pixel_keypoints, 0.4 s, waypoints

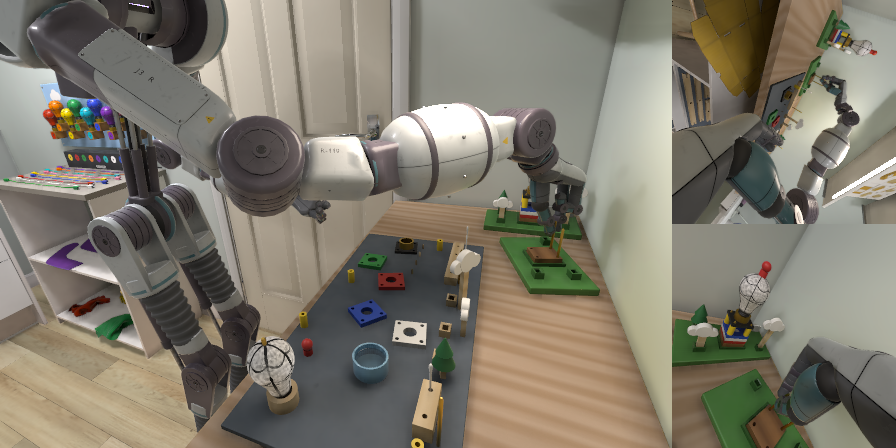R 460 2 733, 18 91 38, 93 -28 22, 0, tips 22 48 153, 25 67 155, 9 56 79. L -77 -94 907, 6 -27 -96, -64 -75 17, 119, tips 21 14 152, 30 -130 154, 6 -130 154. Base. Camera 415, -7 -91 -40

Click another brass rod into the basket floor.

R718422503710506502720501504t503508498i501491497m500500500 L471467500t500500500 B500500500
